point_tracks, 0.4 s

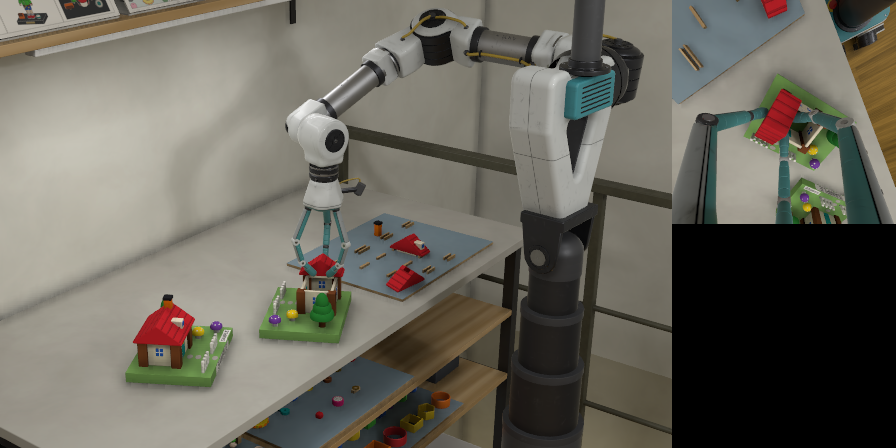R -28 95 2216, -2 93 38, -13 37 -92, 35, tips 0 -33 199, 15 10 198, -17 10 198. Base. Camera 1001, 0 -93 -37
0: (322.2, 215.2, 2.171)
1: (323.4, 263.4, 2.241)
2: (319.6, 274.2, 2.191)
3: (0.000, -0.033, 0.199)
4: (0.015, 0.010, 0.198)
5: (-0.017, 0.010, 0.198)
base: (0.000, 0.000, 0.000)

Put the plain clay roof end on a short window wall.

0: (322.0, 218.5, 2.173)
1: (322.6, 268.0, 2.237)
2: (320.0, 275.8, 2.201)
3: (0.000, -0.019, 0.196)
4: (0.013, -0.001, 0.196)
5: (-0.017, 0.003, 0.197)
